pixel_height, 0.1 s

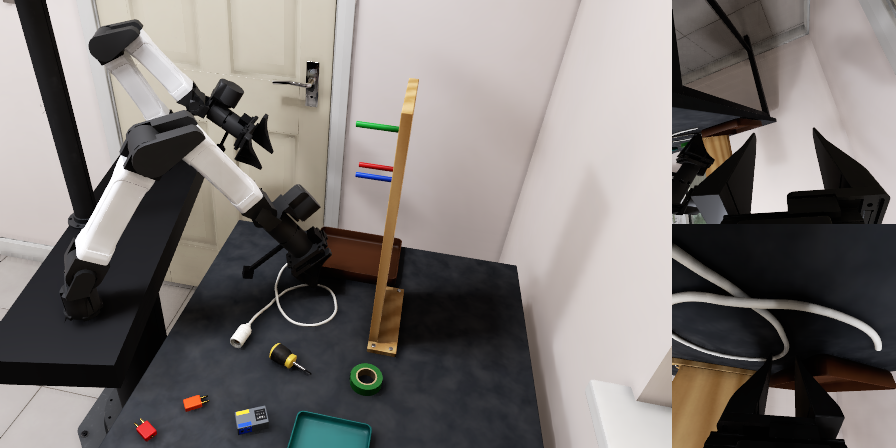R -8 809 908, 63 77 10, -17 0 99, 30. L -166 727 1336, 85 49 -20, 33 -19 93, 75. Camera 828, 4 58 81, 100 -6 0

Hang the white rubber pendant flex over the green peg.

R311281013500500499500
